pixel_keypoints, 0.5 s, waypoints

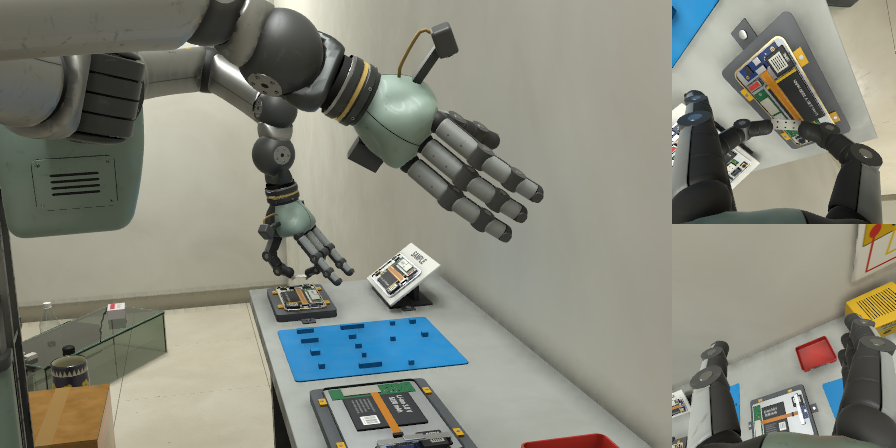R 153 -51 772, 87 43 24, -1 51 -86, 126, tips 0 -75 145, 23 74 147, 0 74 147, -23 74 147. L -64 97 1499, 20 95 25, -86 5 50, 25, tips 0 24 129, 23 -89 140, 0 -19 130, -23 -90 139. Base. Camera 1298, -4 -98 -20

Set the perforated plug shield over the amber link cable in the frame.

L460488536453581523470579540t500497499i500495496m500505498r500496497 B500500500
